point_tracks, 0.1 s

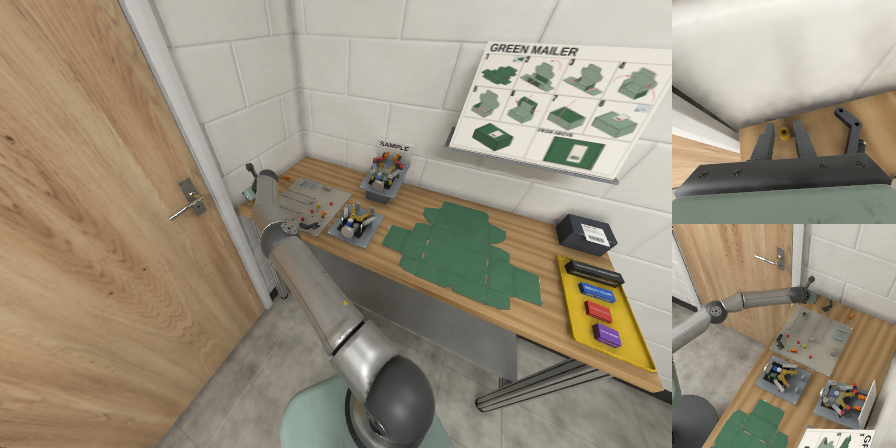R -379 -123 1006, -57 18 80, 63 -54 56, 27. Base. Head -21 44. Camera 627, 0 -72 -69
0: (258.5, 187.5, 0.909)
1: (246.2, 198.0, 0.993)
2: (254.9, 193.2, 1.019)
base: (0.000, 0.000, 0.000)
head: (-0.365, 0.766)

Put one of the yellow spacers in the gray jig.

0: (258.5, 187.6, 0.909)
1: (246.2, 198.1, 0.992)
2: (254.9, 193.2, 1.018)
head: (-0.362, 0.765)
